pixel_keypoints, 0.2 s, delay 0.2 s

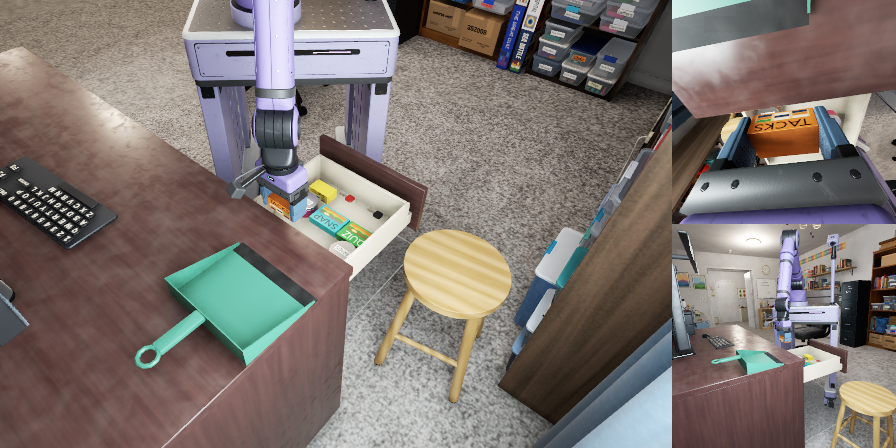R -108 -41 910, -2 70 72, -77 -47 44, 69. Camera 1427, 2 -69 -72

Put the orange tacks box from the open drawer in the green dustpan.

R417440412440527420411496420
